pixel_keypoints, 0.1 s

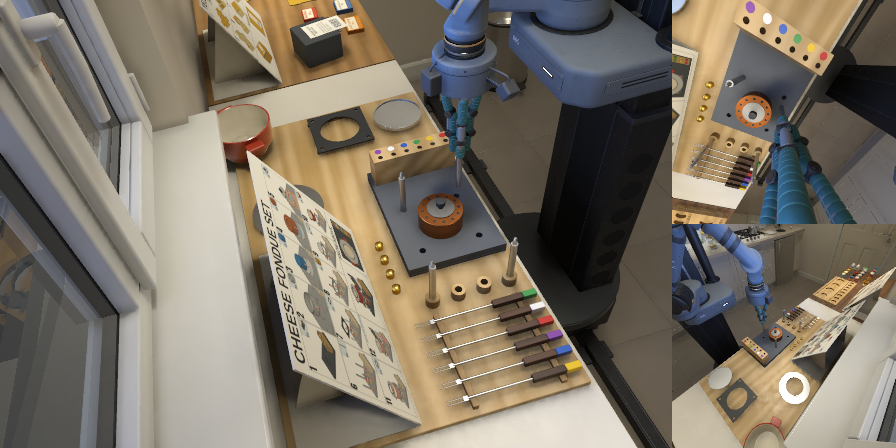R 226 -141 1029, 12 67 73, 10 -74 67, 10. Base. Camera 1662, -13 -67 -73

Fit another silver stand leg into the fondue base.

R622310525620396527619385520
